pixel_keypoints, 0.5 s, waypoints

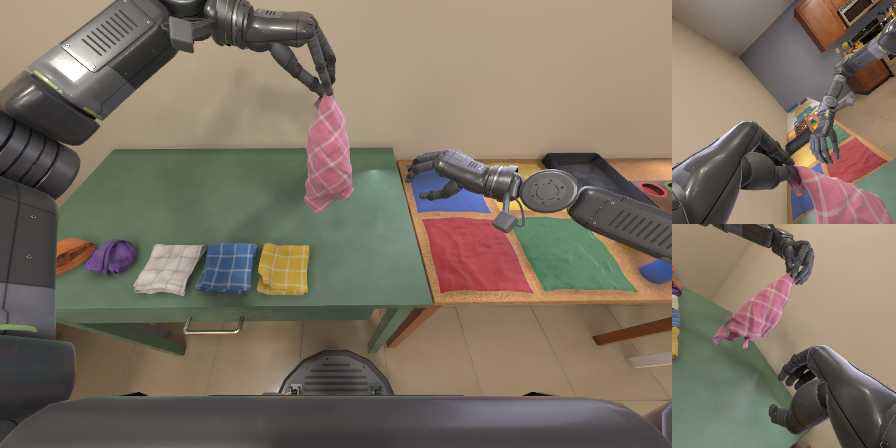R 188 -87 534, -43 20 88, -62 -77 -14, 34, tips 15 22 124, 21 71 126, 4 72 126, -12 72 122, -28 73 109. L -20 -236 406, 54 50 68, -84 29 45, 0, tips 14 -41 126, 21 -53 126, 4 -49 125, -12 -46 121, -28 -49 109. Base. Head 0 52. Camera 1416, 0 -60 -80

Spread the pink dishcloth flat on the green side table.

R629409499586454499575430500t500500500i500500500m500500500r500500500l500500500 L444176522484303496493295490t505466483i498520491m501508495r500500500l500500500 B500500500
